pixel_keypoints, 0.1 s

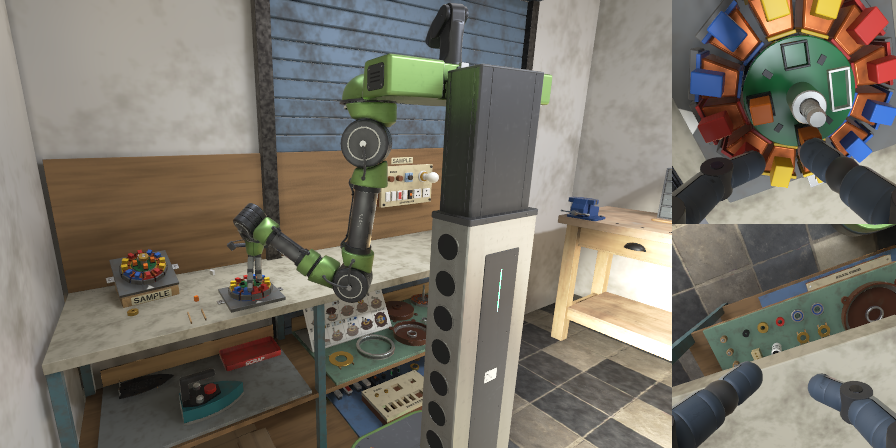R 600 68 1505, 0 97 23, -96 6 -26, 66, tips 0 -21 146, 12 104 128, -12 21 147. L -261 171 1195, -2 93 36, -11 -36 93, 62, tips 0 18 144, 12 -104 128, -12 -18 146. Base. Camera 519, -1 -97 -23

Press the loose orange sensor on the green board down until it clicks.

R644481500649521499634524501t500500500i500500500m500500500 L418536504423574507421595499t500501502i500500500m500500499 B500500500
